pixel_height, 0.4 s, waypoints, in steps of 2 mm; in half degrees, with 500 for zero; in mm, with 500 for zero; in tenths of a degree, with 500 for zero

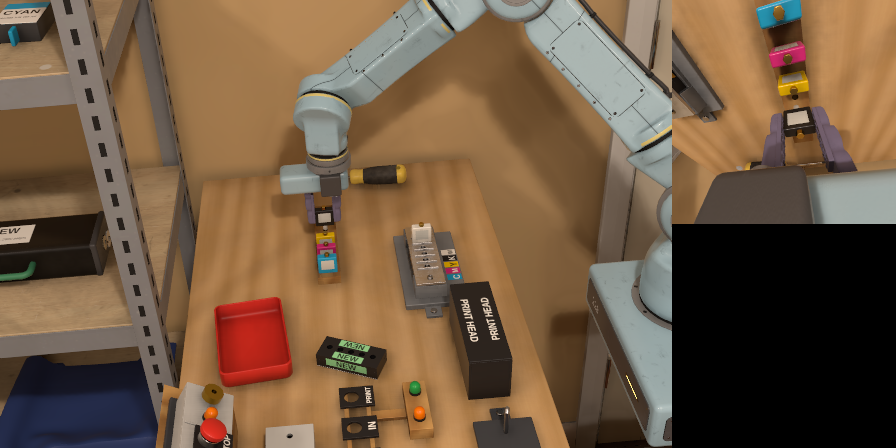R -59 828 1220, 0 100 0, -100 0 -5, 28. Base. Camera 1755, -4 57 82, 100 7 0

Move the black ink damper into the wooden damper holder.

R333218457500500500472
